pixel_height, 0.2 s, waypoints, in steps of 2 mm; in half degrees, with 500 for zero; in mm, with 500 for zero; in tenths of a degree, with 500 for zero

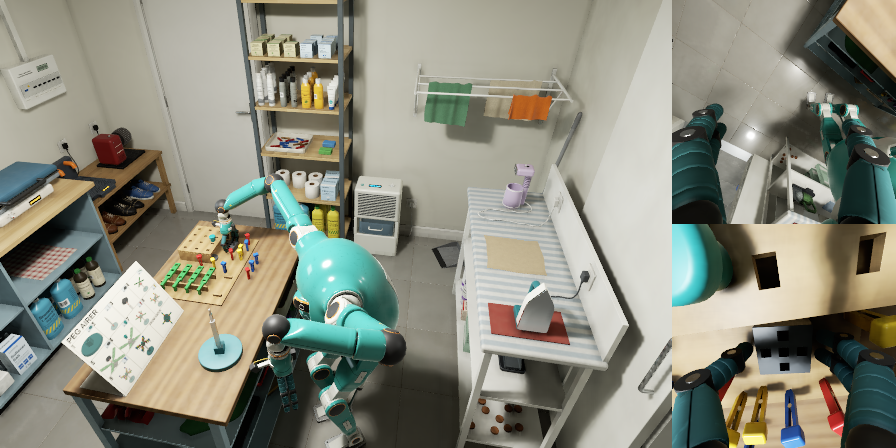R -563 1347 1721, 1 100 1, 29 -1 96, 69, tips 0 -43 145, 12 43 146, -12 42 146. L -164 1071 722, 0 100 0, -35 0 94, 126, tips 0 75 145, 12 -74 147, -12 -74 147. Base. Camera 2201, -1 58 81, 100 2 0

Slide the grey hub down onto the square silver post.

R230244427499500501473t500509500i500490500m500492500 L283383565500500500500
